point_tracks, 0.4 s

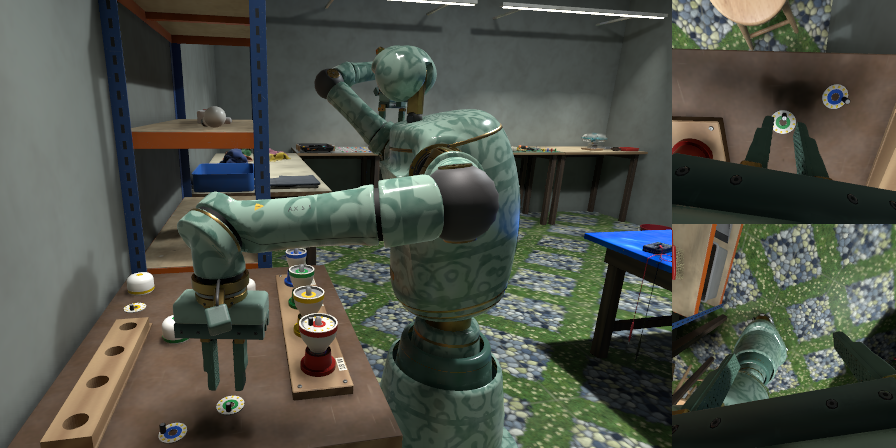R 200 -343 1516, -2 97 26, 65 -19 74, 110. L -146 208 564, -2 96 27, -100 -2 1, 24. Base. Camera 411, 2 -96 -27
0: (392.3, 93.3, 1.485)
1: (380.1, 128.4, 1.468)
2: (400.1, 127.7, 1.564)
10: (220.9, 295.9, 0.532)
11: (209.5, 377.5, 0.564)
12: (242.5, 378.1, 0.564)
base: (0.000, 0.000, 0.000)

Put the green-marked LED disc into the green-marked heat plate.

0: (392.3, 93.3, 1.485)
1: (380.2, 128.4, 1.468)
2: (400.1, 127.7, 1.564)
10: (220.1, 297.9, 0.532)
11: (208.4, 380.1, 0.563)
12: (241.9, 379.5, 0.565)
